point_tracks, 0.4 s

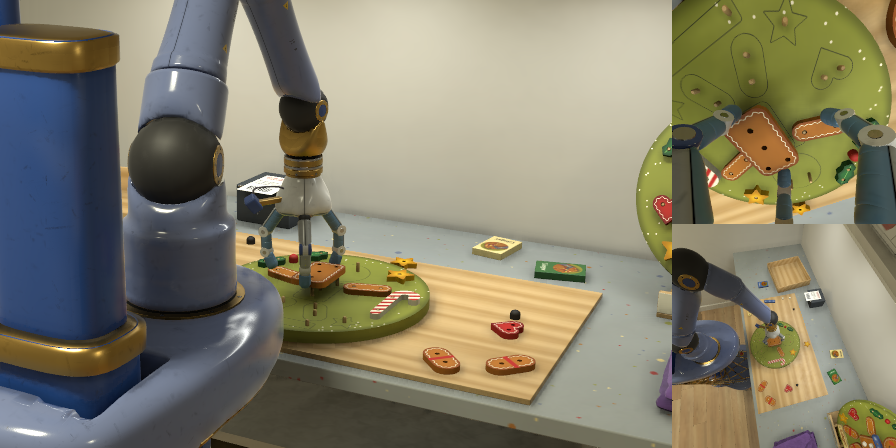R -52 65 1727, -1 95 30, -8 -30 95, 100, tips 0 -61 146, 46 27 146, -51 30 147. Base. Camera 650, 2 -95 -30
0: (302.3, 190.9, 1.691)
1: (303.8, 277.9, 1.670)
2: (300.1, 252.3, 1.784)
3: (0.000, -0.061, 0.146)
4: (0.046, 0.027, 0.146)
5: (-0.051, 0.030, 0.147)
base: (0.000, 0.000, 0.000)

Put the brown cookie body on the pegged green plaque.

0: (302.9, 195.6, 1.694)
1: (303.8, 280.8, 1.679)
2: (300.9, 258.2, 1.779)
3: (0.000, -0.058, 0.147)
4: (0.046, 0.026, 0.147)
5: (-0.047, 0.025, 0.146)
